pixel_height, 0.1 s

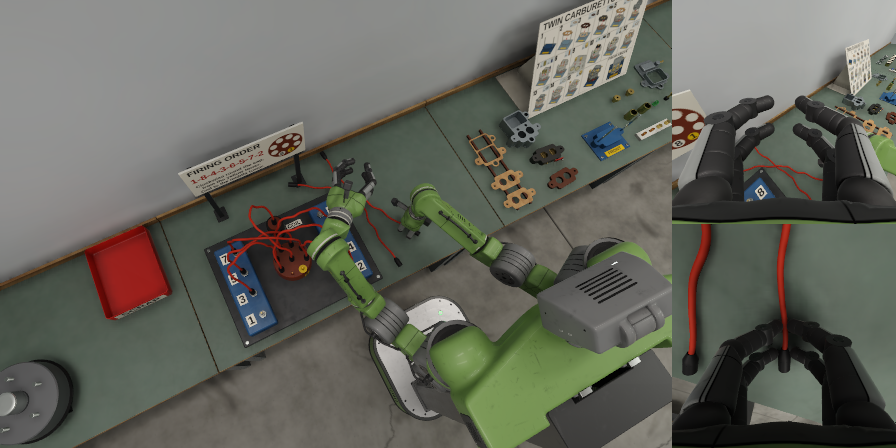R 290 1338 450, 0 100 0, 54 0 84, 4, tips 18 -8 148, 18 11 148, -18 15 147, -18 -15 147. L 82 942 471, 30 26 92, 95 0 -31, 22, tips 19 19 147, 18 -19 146, -18 -19 147, -18 19 147. Base. Camera 1354, 3 95 32, 100 -3 0

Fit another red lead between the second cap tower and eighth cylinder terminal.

R407226013500500499496t500511494i500485492m500487495r500513495 L357169412500500500500i500500500m500500500r500501500
